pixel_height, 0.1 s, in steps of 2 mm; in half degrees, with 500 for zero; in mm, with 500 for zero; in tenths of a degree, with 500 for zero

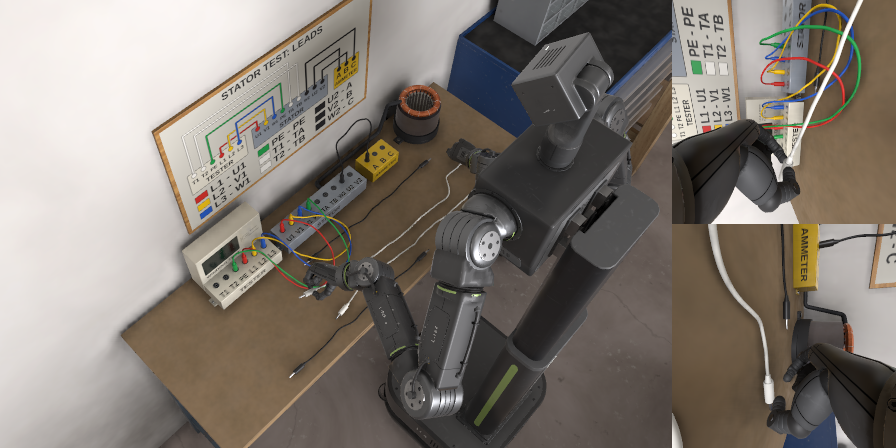R 378 1514 1174, 34 73 60, -87 0 50, 11, tips 14 22 90, 15 56 92, 5 36 62, -9 33 56, -18 33 50. L -55 1424 694, -59 72 -36, 52 0 -85, 3, tips 16 -27 91, 15 -47 92, 6 -38 52, -9 -37 47, -19 -35 43. Base. Camera 2383, 0 85 53, 100 -1 0

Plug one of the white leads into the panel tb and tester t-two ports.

R462159428500513500501t500500500i500500500m500500499r500500500l500500500 L308291480500500500498t500488493i502510494m500500500r500500499l500500500 B500500500
